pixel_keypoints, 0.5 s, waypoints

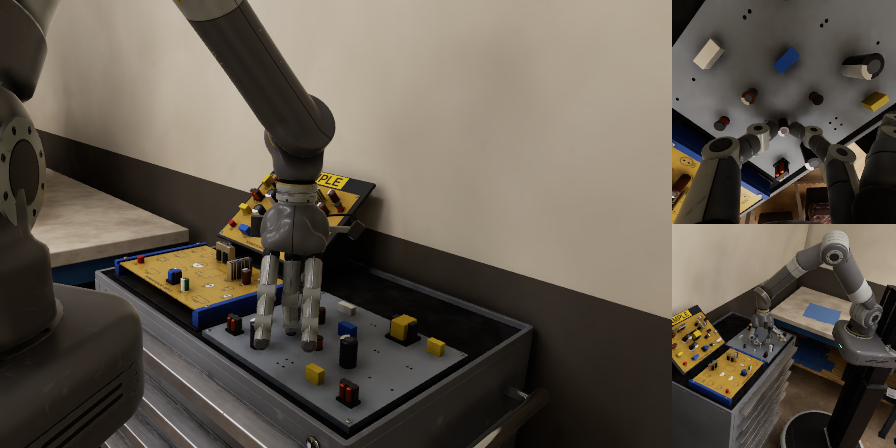R -67 139 805, -5 98 19, 1 20 -98, 12, tips 0 -19 176, 30 124 157, 0 17 179, -30 124 158. Base. Camera 378, 5 -96 -26

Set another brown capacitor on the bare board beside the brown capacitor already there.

R457488503454600496454606511t500509497i500485512m500485495r500485511 B500500500
